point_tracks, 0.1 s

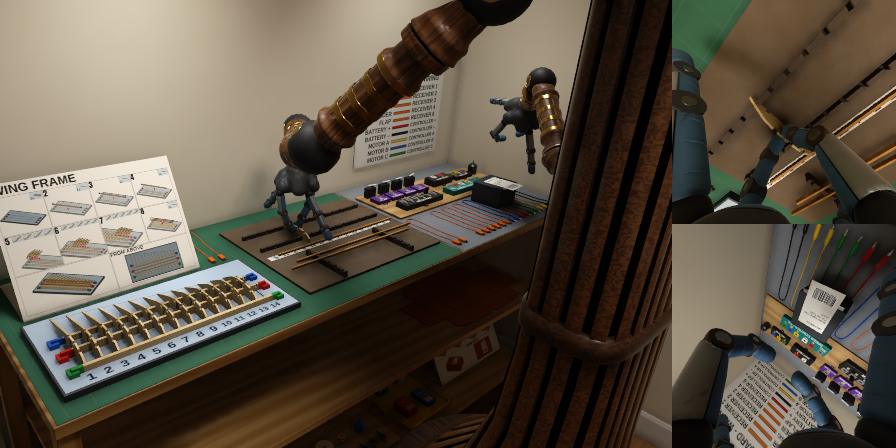R 584 -290 1919, -5 44 90, -95 26 -18, 37, tips 0 -29 163, 146 0 157, 0 28 163, -146 0 158. L -117 1 1664, -5 92 40, 75 -23 62, 1, tips 0 10 180, 142 0 161, 0 -11 181, -146 0 158. Base. Camera 1483, 5 -91 -40
0: (521.3, 114.6, 1.812)
1: (516.7, 134.5, 1.925)
2: (501.5, 138.5, 1.914)
3: (0.000, -0.029, 0.163)
4: (0.146, 0.000, 0.157)
5: (0.000, 0.028, 0.163)
6: (-0.146, 0.000, 0.158)
10: (295.7, 184.3, 1.616)
11: (297.4, 222.4, 1.670)
12: (291.7, 224.0, 1.657)
13: (0.000, 0.010, 0.180)
14: (0.142, 0.000, 0.161)
15: (0.000, -0.011, 0.181)
16: (-0.146, 0.000, 0.158)
base: (0.000, 0.000, 0.000)

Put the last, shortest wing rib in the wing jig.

0: (521.3, 114.6, 1.812)
1: (516.8, 134.5, 1.925)
2: (501.5, 138.5, 1.914)
10: (295.6, 184.1, 1.616)
11: (297.2, 222.3, 1.670)
12: (291.7, 223.8, 1.657)
13: (0.000, -0.012, 0.163)
14: (0.141, 0.000, 0.162)
15: (0.000, 0.022, 0.153)
16: (-0.141, 0.000, 0.162)
